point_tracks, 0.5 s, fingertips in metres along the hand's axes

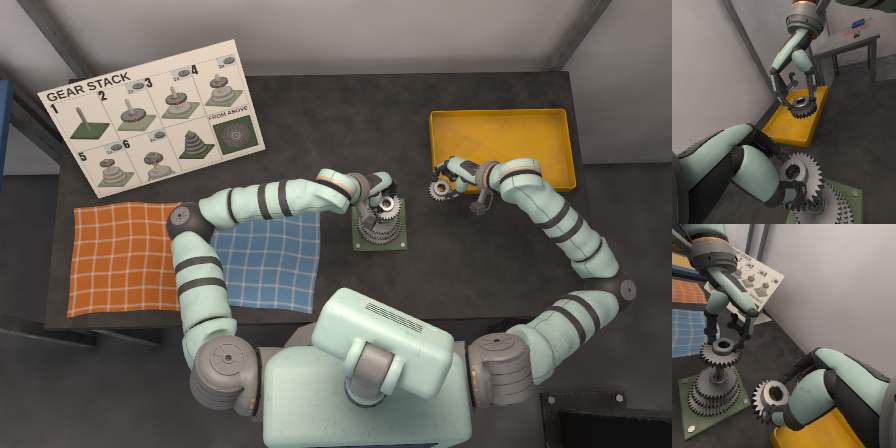R 226 -79 1272, -31 42 85, -52 -82 22, 20, tips 13 17 105, 14 62 106, 6 38 53. L 107 -48 1283, 25 45 86, -62 76 -22, 17, tips 14 -17 104, 14 -55 105, 6 -38 53. Base. Camera 1399, 2 -27 -96
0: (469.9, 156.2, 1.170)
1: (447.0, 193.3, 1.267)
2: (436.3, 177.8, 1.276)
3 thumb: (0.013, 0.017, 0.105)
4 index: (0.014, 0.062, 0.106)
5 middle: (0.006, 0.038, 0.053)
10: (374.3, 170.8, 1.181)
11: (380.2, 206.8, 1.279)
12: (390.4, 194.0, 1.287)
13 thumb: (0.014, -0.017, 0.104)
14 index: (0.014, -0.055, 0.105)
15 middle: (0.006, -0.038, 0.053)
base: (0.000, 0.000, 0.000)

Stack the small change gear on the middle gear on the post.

0: (469.9, 156.3, 1.168)
1: (445.0, 190.4, 1.268)
2: (438.4, 180.8, 1.274)
3 thumb: (0.016, 0.050, 0.092)
4 index: (0.018, 0.029, 0.092)
5 middle: (0.006, 0.037, 0.053)
10: (372.1, 178.1, 1.221)
11: (380.1, 209.7, 1.322)
12: (385.9, 202.5, 1.326)
13 thumb: (0.017, -0.049, 0.093)
14 index: (0.018, -0.026, 0.091)
15 middle: (0.006, -0.038, 0.052)
